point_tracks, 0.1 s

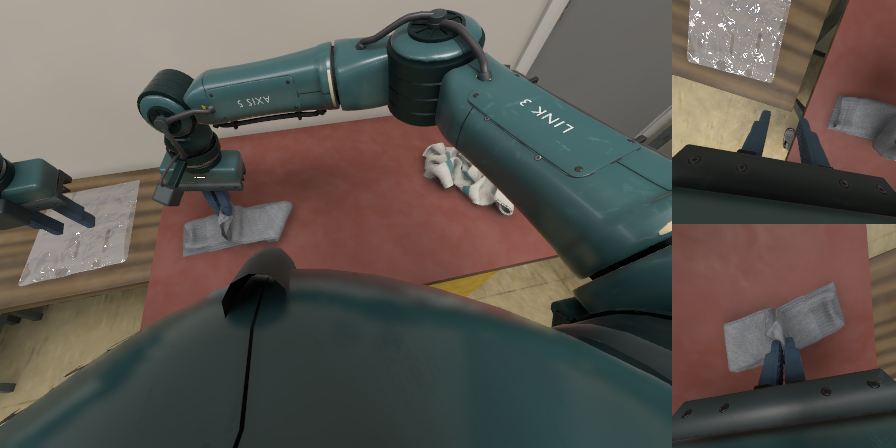R -212 -30 500, -6 57 82, -100 2 -9, 5. L -425 -1 427, -6 42 91, 95 -25 18, 35. Base. Camera 676, 0 -56 -83
0: (199.2, 158.2, 0.402)
1: (229.0, 207.1, 0.501)
2: (215.3, 207.3, 0.499)
10: (-15.2, 179.8, 0.318)
11: (88.7, 217.9, 0.432)
12: (49.6, 226.4, 0.422)
base: (0.000, 0.000, 0.000)

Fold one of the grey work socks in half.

0: (194.0, 170.4, 0.431)
1: (223.7, 213.1, 0.532)
2: (213.2, 214.8, 0.529)
10: (-15.1, 179.8, 0.318)
11: (88.9, 217.9, 0.432)
12: (49.7, 226.4, 0.422)
